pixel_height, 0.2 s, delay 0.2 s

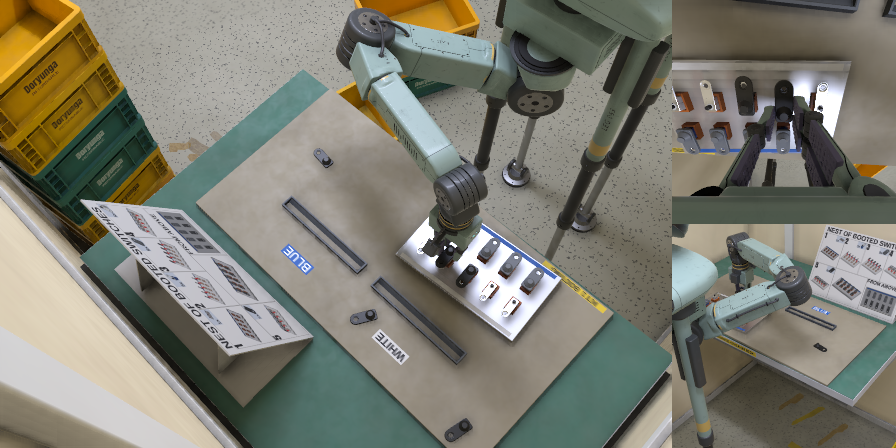R 123 1300 570, 0 100 0, -75 0 66, 22. Base. Camera 1376, -7 90 44, 100 8 0

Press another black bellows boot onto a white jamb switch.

R450248072500501500490 B500500500
